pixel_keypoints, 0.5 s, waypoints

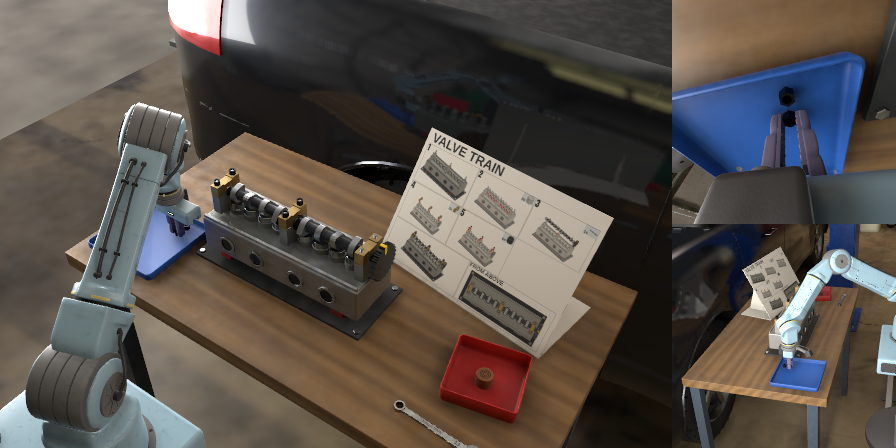R -372 10 1564, 1 77 64, 82 36 -44, 12. Base. Camera 1030, 0 -77 -64

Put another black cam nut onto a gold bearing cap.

R329430489335491488341495492 B500500500
